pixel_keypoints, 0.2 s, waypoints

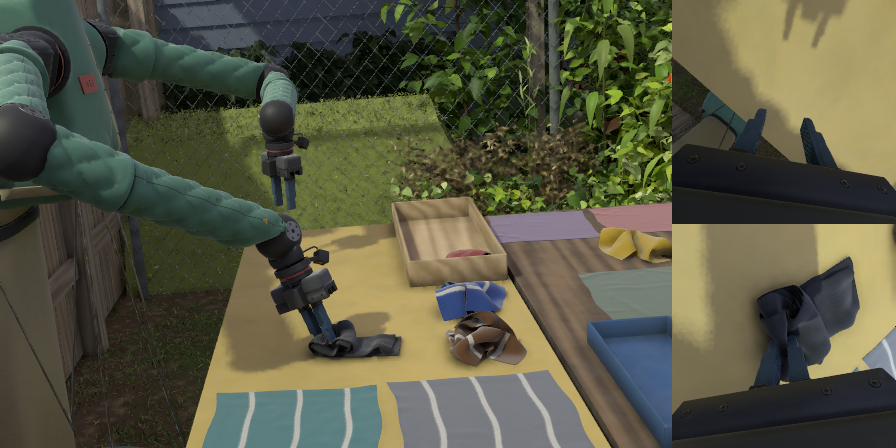R -20 211 1687, 42 90 10, 82 -33 -46, 11. L -125 -52 2209, 8 96 27, 60 17 -78, 45. Base. Camera 679, -8 -96 -27

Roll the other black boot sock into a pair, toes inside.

R484554484488646492498645496 L444395500456470500441464500
